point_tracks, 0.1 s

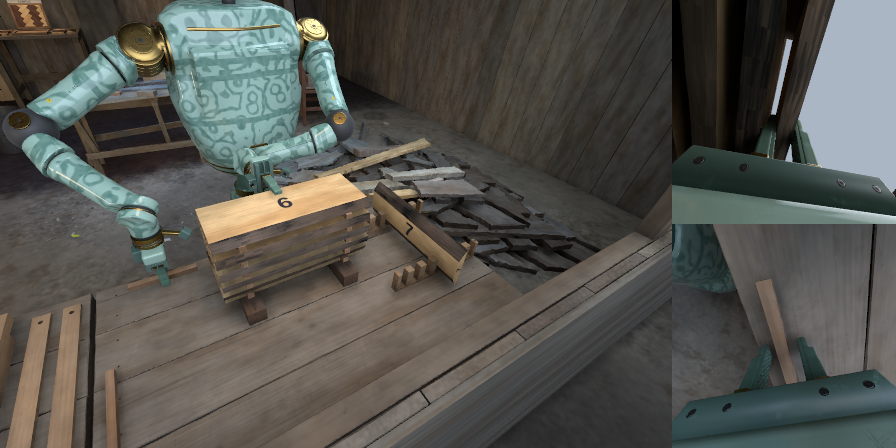R -462 140 868, -3 80 60, 49 54 -69, 38. L -147 -70 803, 52 54 -66, 4 -79 -61, 20. Base. Camera 671, 3 -79 -61
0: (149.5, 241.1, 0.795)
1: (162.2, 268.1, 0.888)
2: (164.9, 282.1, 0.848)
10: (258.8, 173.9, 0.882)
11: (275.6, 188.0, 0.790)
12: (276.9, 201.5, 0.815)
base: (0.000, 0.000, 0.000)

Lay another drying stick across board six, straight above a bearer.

0: (149.7, 241.5, 0.796)
1: (163.2, 273.0, 0.875)
2: (164.1, 277.9, 0.862)
10: (258.7, 173.7, 0.882)
11: (276.0, 191.7, 0.797)
12: (276.5, 198.4, 0.809)
